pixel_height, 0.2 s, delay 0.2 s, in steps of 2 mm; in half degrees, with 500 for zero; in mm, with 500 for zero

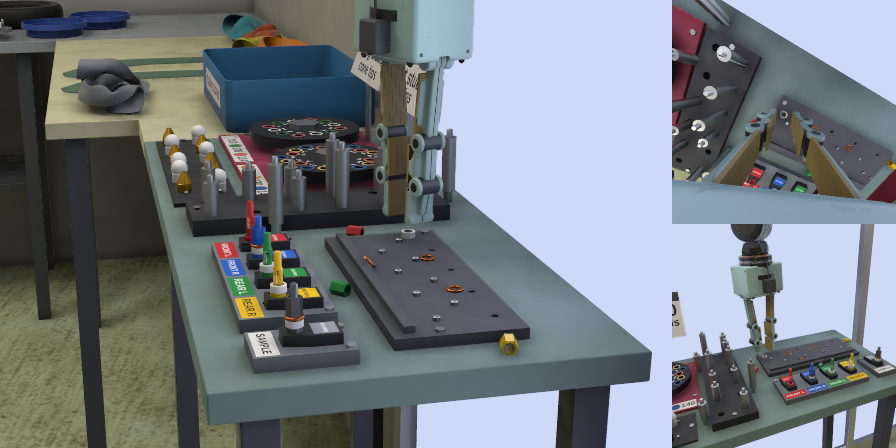R 82 349 1235, -1 100 -2, 53 -1 -85, 30. Camera 1208, 0 29 96, 100 0 0

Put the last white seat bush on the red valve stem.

R408198429502499499500
